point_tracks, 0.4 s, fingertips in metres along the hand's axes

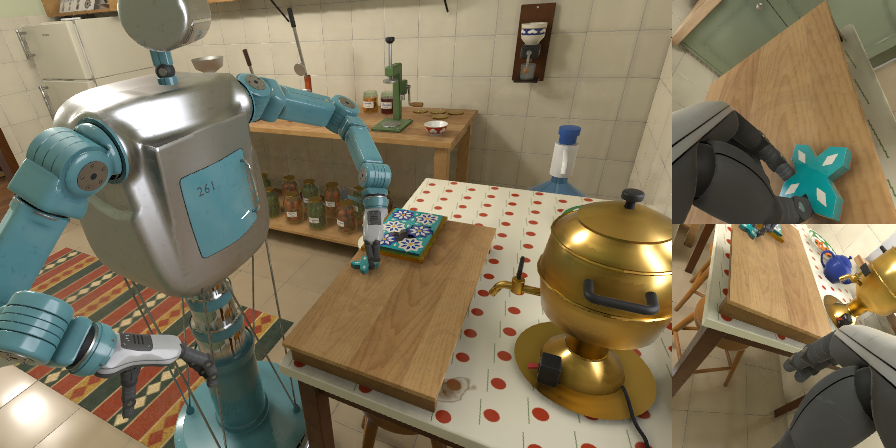R -251 253 612, 8 87 48, 88 -29 39, 96, tips 15 -12 123, 21 106 124, 4 106 125. L 95 96 1065, 7 87 49, 4 -49 87, 8, tips 15 -32 125, 16 -66 125, 6 -43 74. Base. Camera 694, -8 -87 -48
0: (144.5, 331.9, 0.554)
1: (127.2, 409.0, 0.589)
2: (206.9, 374.4, 0.634)
3 thumb: (0.015, -0.012, 0.123)
4 index: (0.021, 0.106, 0.124)
5 middle: (0.004, 0.106, 0.125)
10: (369.8, 219.7, 1.006)
11: (370.9, 256.7, 1.077)
12: (371.3, 262.8, 1.052)
13 thumb: (0.015, -0.032, 0.125)
14 index: (0.016, -0.066, 0.125)
15 middle: (0.006, -0.043, 0.074)
base: (0.000, 0.000, 0.000)

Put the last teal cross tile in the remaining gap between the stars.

0: (144.4, 332.0, 0.553)
1: (127.1, 409.1, 0.589)
2: (206.8, 374.5, 0.634)
10: (369.8, 218.8, 1.005)
11: (371.0, 256.7, 1.072)
12: (371.2, 261.1, 1.055)
13 thumb: (0.015, -0.037, 0.123)
14 index: (0.016, -0.061, 0.124)
15 middle: (0.006, -0.043, 0.071)
